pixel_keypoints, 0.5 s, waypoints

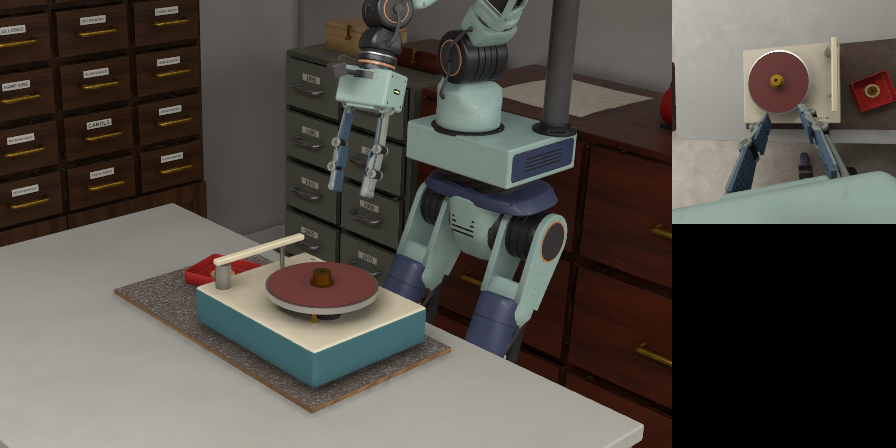R 27 -70 1776, -20 98 3, -82 -18 54, 49. Base. Camera 828, 2 -93 -36

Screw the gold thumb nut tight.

R531324502534437502499427502 B500500500
